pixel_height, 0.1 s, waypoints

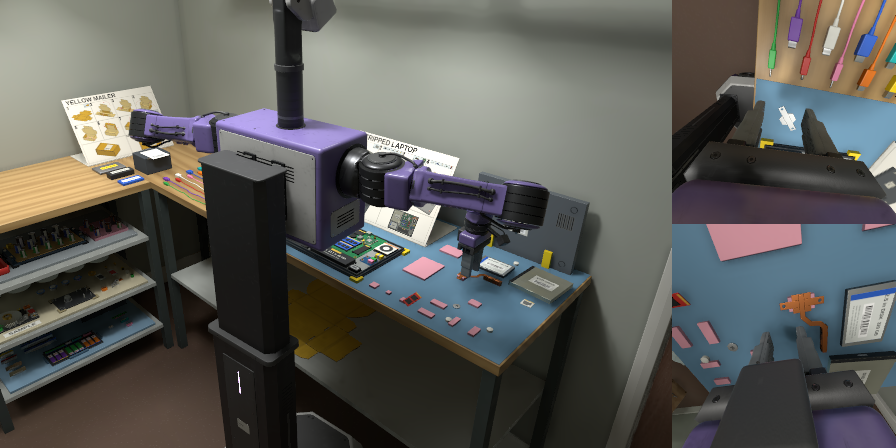R 382 782 1283, -1 100 1, 68 0 73, 35. L -250 757 1642, -1 100 0, 70 1 72, 52. Base. Camera 840, 0 45 89, 100 -1 0

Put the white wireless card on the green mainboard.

R520282056499501499500 L259204082499501499500 B500500501
